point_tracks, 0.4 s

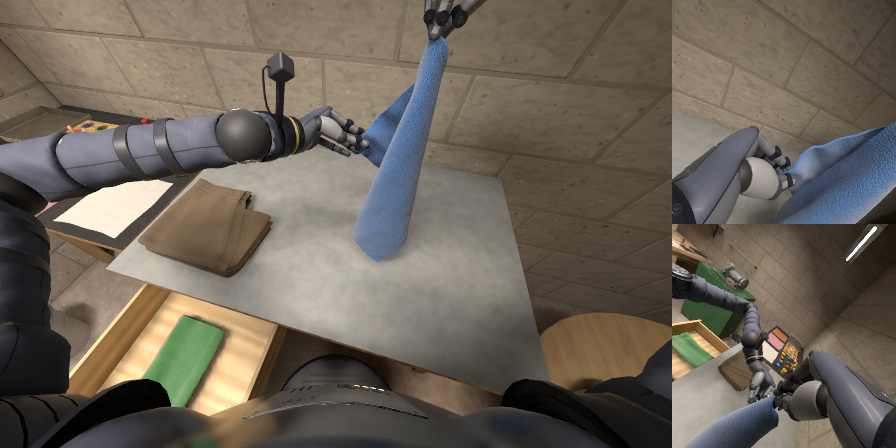R 129 -242 276, -33 54 78, -94 -30 -19, 0, tips 13 42 124, 21 50 126, 2 49 126, -13 47 122, -27 49 110. L 51 -166 440, 91 26 33, 0 79 -61, 0, tips 15 -36 126, 21 -51 126, 3 -50 126, -13 -47 121, -28 -49 109. Base. Head 0 53. Camera 1367, 0 -61 -80
0: (541.7, -153.5, 0.182)
1: (446.7, 30.0, 0.278)
2: (432.9, 22.4, 0.274)
3: (0.013, 0.042, 0.124)
4: (0.021, 0.050, 0.126)
5: (0.002, 0.049, 0.126)
6: (-0.013, 0.047, 0.122)
7: (-0.027, 0.049, 0.110)
10: (302.7, 112.9, 0.401)
11: (361.5, 141.3, 0.434)
12: (360.8, 135.6, 0.446)
13: (0.015, -0.036, 0.126)
14: (0.021, -0.051, 0.126)
15: (0.003, -0.050, 0.126)
16: (-0.013, -0.047, 0.121)
17: (-0.028, -0.049, 0.109)
base: (0.000, 0.000, 0.000)
head: (0.000, 0.919)

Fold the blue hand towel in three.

0: (542.3, -90.5, 0.208)
1: (452.4, 56.7, 0.303)
2: (440.2, 49.6, 0.298)
3: (0.020, 0.075, 0.106)
4: (0.019, 0.029, 0.116)
5: (0.005, 0.038, 0.120)
10: (277.8, 86.3, 0.358)
11: (338.8, 129.0, 0.410)
12: (338.6, 122.8, 0.421)
13: (0.020, -0.075, 0.107)
14: (0.019, -0.030, 0.116)
15: (0.005, -0.040, 0.120)
16: (-0.012, -0.047, 0.122)
head: (-0.001, 0.919)
